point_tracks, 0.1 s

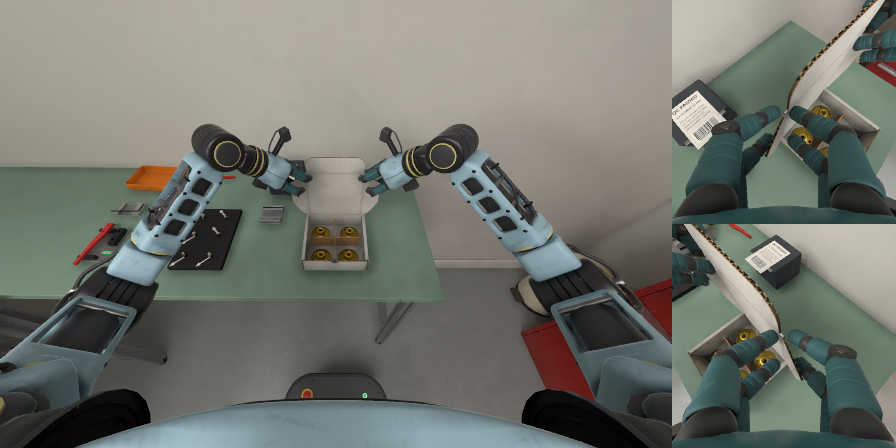R 86 -110 577, -52 9 85, 67 -58 47, 9, tips 18 -13 131, 19 12 131, -19 19 133, -19 -12 131. L -89 -111 577, 52 10 85, 66 58 -47, 8, tips 18 13 131, 19 -12 131, -19 -19 133, -19 12 131. Base. Head 0 52. Camera 1434, 0 -61 -79
0: (405.0, 165.7, 0.475)
1: (365.0, 182.9, 0.570)
2: (371.7, 177.4, 0.583)
3: (0.018, -0.013, 0.131)
4: (0.019, 0.012, 0.131)
5: (-0.019, 0.019, 0.133)
6: (-0.019, -0.012, 0.131)
10: (263.5, 165.2, 0.476)
11: (303.7, 182.6, 0.571)
12: (297.3, 177.2, 0.584)
13: (0.018, 0.013, 0.131)
14: (0.019, -0.012, 0.131)
15: (-0.019, -0.019, 0.133)
16: (-0.019, 0.012, 0.131)
base: (0.000, 0.000, 0.000)
head: (0.001, 0.907)

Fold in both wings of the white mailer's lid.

0: (392.3, 170.7, 0.460)
1: (361.6, 183.0, 0.569)
2: (370.8, 179.6, 0.578)
3: (0.019, -0.012, 0.131)
5: (-0.019, 0.010, 0.130)
10: (276.1, 170.2, 0.460)
11: (307.1, 182.7, 0.570)
12: (298.2, 179.4, 0.578)
13: (0.019, 0.012, 0.131)
15: (-0.019, -0.010, 0.130)
head: (-0.001, 0.907)
